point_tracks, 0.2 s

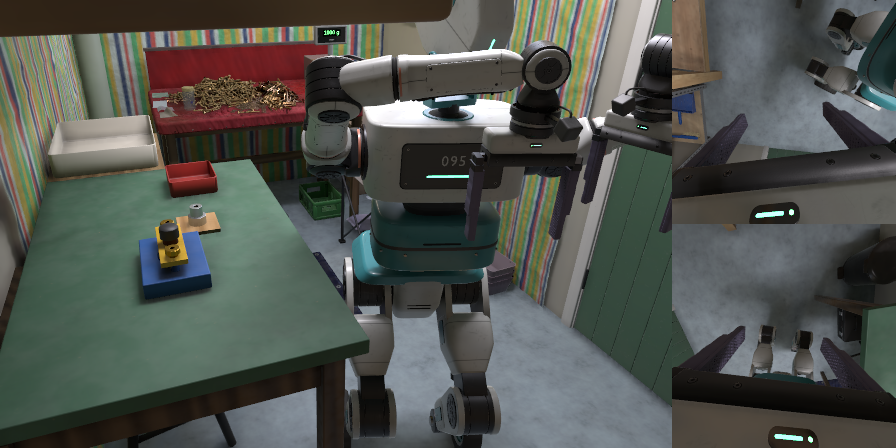R 285 11 849, -1 89 46, -100 1 -5, 128. L 505 -25 921, -1 89 46, -60 -37 71, 128. Base. Camera 561, 1 -89 -46
0: (525.2, 159.2, 0.794)
1: (557.1, 229.0, 0.853)
2: (466.7, 230.2, 0.846)
10: (643.5, 142.6, 0.866)
11: (584.8, 194.3, 0.974)
12: (668.7, 224.4, 0.869)
base: (0.000, 0.000, 0.000)

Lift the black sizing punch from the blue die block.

0: (524.7, 158.7, 0.795)
1: (556.8, 228.5, 0.853)
2: (466.4, 229.8, 0.846)
10: (643.0, 142.1, 0.867)
11: (584.4, 194.0, 0.974)
12: (668.3, 223.9, 0.869)
base: (0.028, 0.000, -0.007)
